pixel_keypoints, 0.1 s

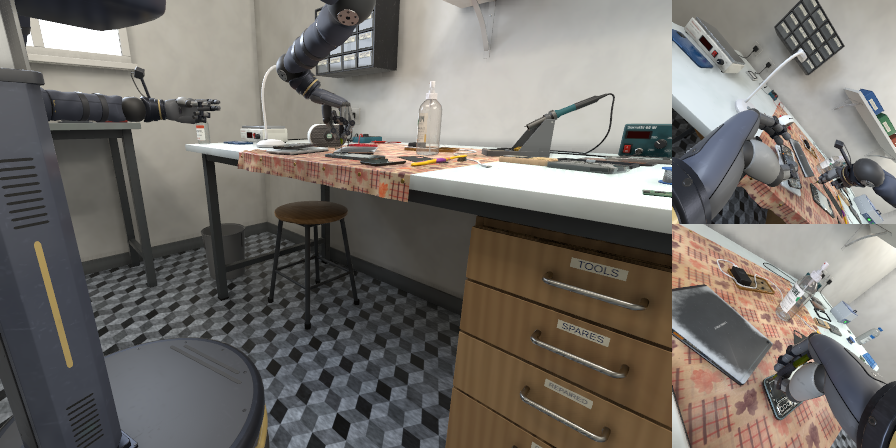R 13 -254 974, 17 94 30, 99 -16 -6, 2, tips 15 38 123, 24 57 125, 6 54 123, -10 40 61, -21 39 55. L -384 -367 1048, 97 7 -23, -24 28 -93, 35, tips 15 -22 124, 24 -72 125, 6 -72 125, -10 -40 66, -22 -39 59. Base. Camera 856, 0 -96 -29

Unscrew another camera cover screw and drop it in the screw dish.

R496306500502372500506370501t502517494i498490496m500496499r500500498l500500498 L343322501372322505381322497t500500500i500500500m500500500r500500500l500500499 B500500500
